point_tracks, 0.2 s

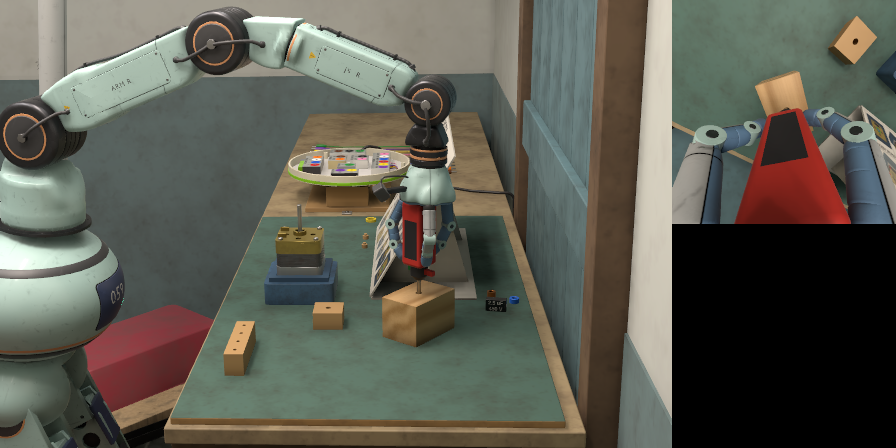R 144 48 1677, -1 96 29, -2 -29 96, 38, tips 0 -26 144, 34 11 146, -11 16 144. Base. Camera 693, -2 -96 -29
0: (426.5, 181.0, 1.642)
1: (425.5, 258.3, 1.649)
2: (421.9, 246.9, 1.705)
3: (0.000, -0.026, 0.144)
4: (0.034, 0.011, 0.146)
5: (-0.011, 0.016, 0.144)
base: (0.000, 0.000, 0.000)

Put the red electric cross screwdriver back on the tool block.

0: (422.0, 183.6, 1.620)
1: (420.4, 260.4, 1.634)
2: (417.9, 251.8, 1.675)
3: (0.001, 0.012, 0.119)
4: (-0.021, -0.015, 0.101)
5: (0.025, -0.011, 0.103)
